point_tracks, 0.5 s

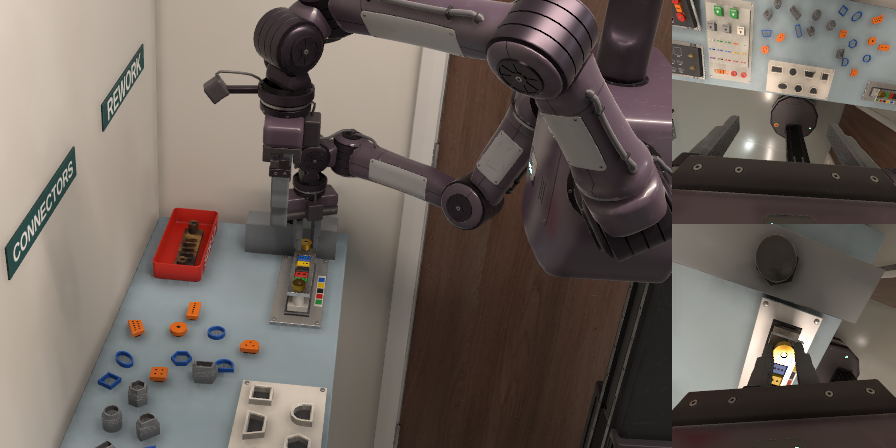R -62 39 2029, -7 86 51, 93 -12 34, 24. L -71 -39 1275, -7 86 51, 1 -51 86, 110. Base. Camera 1138, 7 -86 -51
0: (308.3, 190.8, 1.968)
1: (294.9, 243.0, 2.022)
2: (315.0, 240.3, 2.036)
10: (284.4, 108.1, 1.214)
11: (282.7, 169.9, 1.331)
12: (277.3, 218.2, 1.219)
base: (0.000, 0.000, 0.000)

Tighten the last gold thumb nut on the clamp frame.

0: (308.7, 190.6, 1.969)
1: (301.9, 239.6, 2.035)
2: (308.9, 243.5, 2.024)
10: (284.3, 107.9, 1.215)
11: (282.5, 169.7, 1.332)
12: (277.2, 217.9, 1.219)
